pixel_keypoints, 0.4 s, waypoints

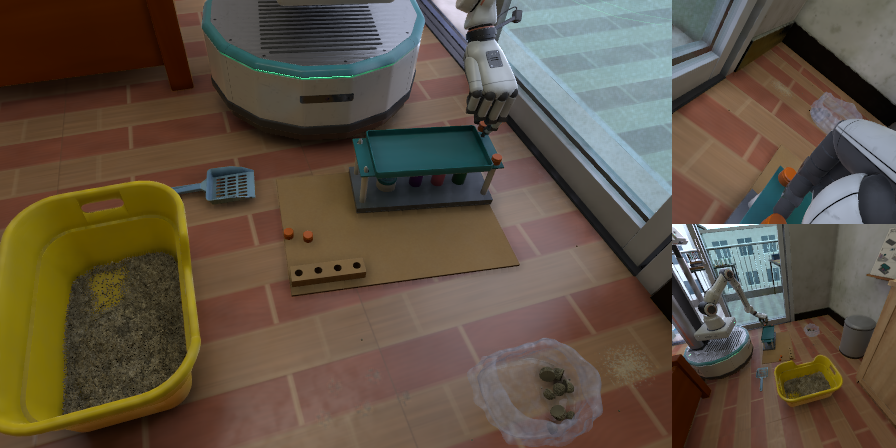R 367 -250 1131, -4 66 75, 30 73 -62, 8, tips 21 45 176, 22 86 178, 9 63 94, -15 59 84, -31 57 76. Base. Camera 895, 4 -62 -78

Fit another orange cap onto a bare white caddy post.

R661294514645352511649360515t500504499i500496499m500500500r500500500l501500500 B500500500
